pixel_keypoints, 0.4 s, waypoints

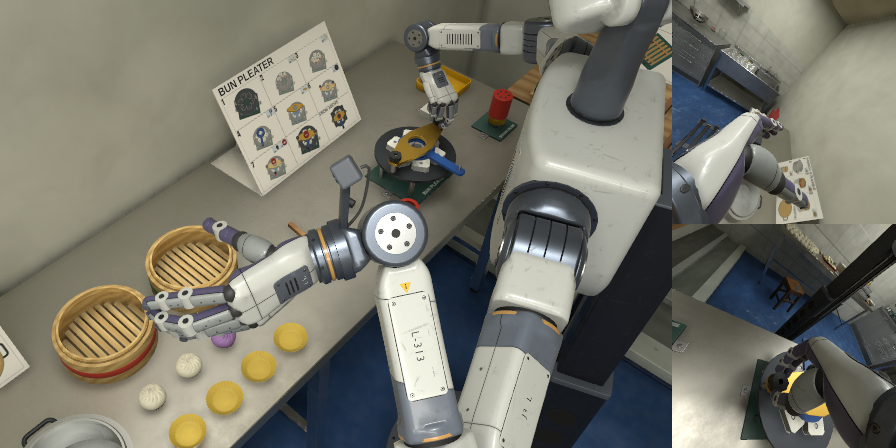R 275 -278 1738, -4 67 74, 54 64 -55, 24, tips 15 24 124, 24 63 126, 7 64 126, -10 40 66, -22 39 60. L -160 43 701, -91 -15 38, 37 -70 61, 96, tips 15 12 123, 21 -106 124, 4 -106 125, -13 -107 122, -28 -104 102. Base. Camera 1220, 4 -67 -74

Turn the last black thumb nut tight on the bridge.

R610285501603337499601347503t502518496i499495498m499492496r500500497l501500497 L448590500 B500500500
